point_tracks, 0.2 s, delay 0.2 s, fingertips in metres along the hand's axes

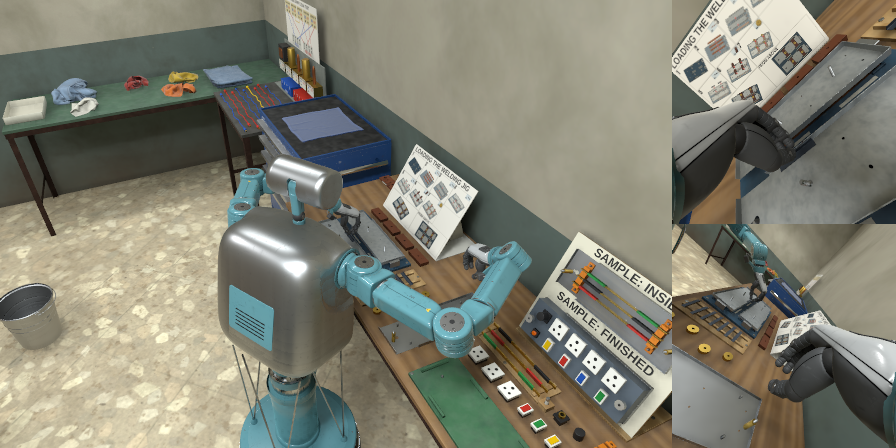R 413 142 1525, -4 65 76, -30 -73 61, 22, tips 15 29 124, 22 65 125, 4 65 125. L 56 30 1950, 3 82 57, -92 25 -30, 0, tips 16 -41 123, 21 -55 124, 4 -57 125. Base. Camera 1198, -4 -82 -57
0: (481.1, 245.6, 1.434)
1: (473.9, 275.3, 1.512)
2: (467.5, 264.5, 1.538)
3 thumb: (0.015, 0.029, 0.124)
4 index: (0.022, 0.065, 0.125)
5 middle: (0.004, 0.065, 0.125)
10: (349.0, 204.8, 1.882)
11: (347.2, 231.4, 1.947)
12: (351.8, 230.1, 1.953)
13 thumb: (0.016, -0.041, 0.123)
14 index: (0.021, -0.055, 0.124)
15 middle: (0.004, -0.057, 0.125)
base: (0.000, 0.000, 0.000)

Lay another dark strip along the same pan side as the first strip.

0: (481.1, 245.7, 1.434)
1: (474.0, 275.4, 1.512)
2: (467.5, 264.5, 1.538)
4 index: (0.022, 0.066, 0.125)
10: (348.5, 202.4, 1.875)
11: (345.9, 229.4, 1.939)
12: (352.2, 227.6, 1.948)
13 thumb: (0.016, -0.036, 0.125)
14 index: (0.021, -0.058, 0.125)
15 middle: (0.004, -0.058, 0.126)
